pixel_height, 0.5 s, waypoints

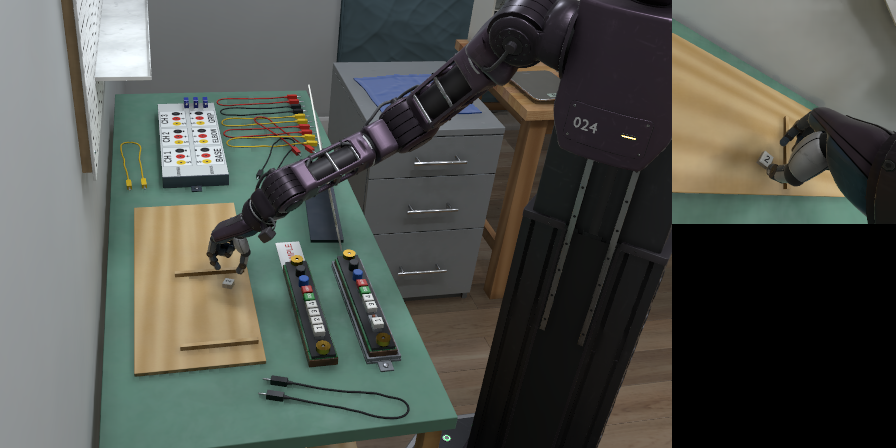R -139 844 1139, 0 100 0, -98 0 20, 17, tips 12 19 104, 13 60 105, 6 36 62, -9 34 56, -18 33 50. Base. Camera 896, 4 54 84, 100 -7 0

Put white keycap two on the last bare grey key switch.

R228279021500500500499t500500500i500500500m500500500r500500499l501500499
